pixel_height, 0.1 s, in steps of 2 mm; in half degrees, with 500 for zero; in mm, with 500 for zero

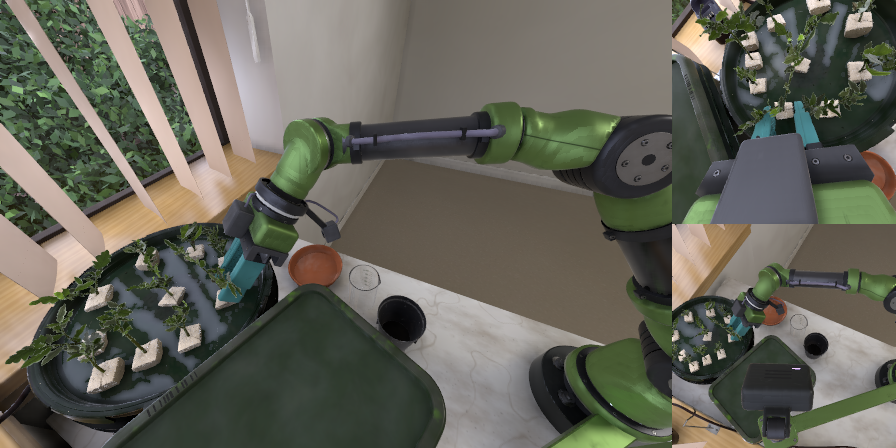R -147 286 194, -55 74 -38, -45 12 88, 30. Camera 1253, 0 67 74, 100 0 0

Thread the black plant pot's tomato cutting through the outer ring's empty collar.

R232276487500500500500
